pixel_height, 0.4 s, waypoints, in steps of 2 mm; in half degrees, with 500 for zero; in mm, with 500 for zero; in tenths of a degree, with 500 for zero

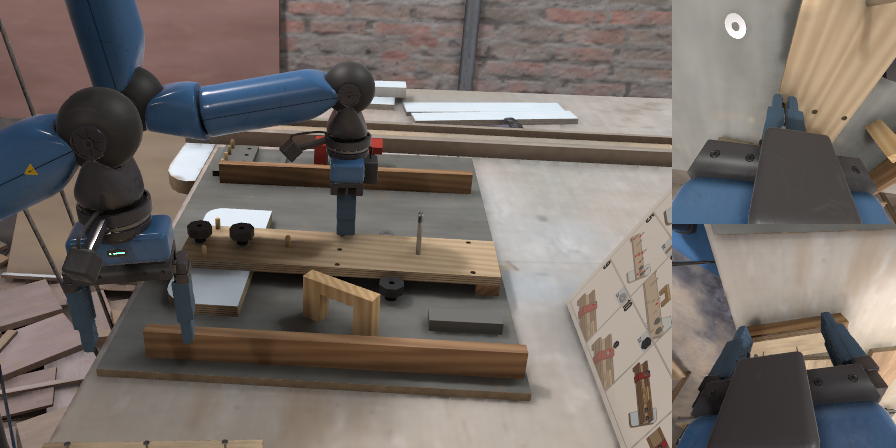R -197 464 648, 6 100 0, 99 -6 9, 90. L 26 547 1059, 0 100 0, -2 0 -100, 7. Base. Camera 1411, 1 46 89, 100 -2 0

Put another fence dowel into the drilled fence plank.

R138331474500500500500 L345225432500500500515 B500501500
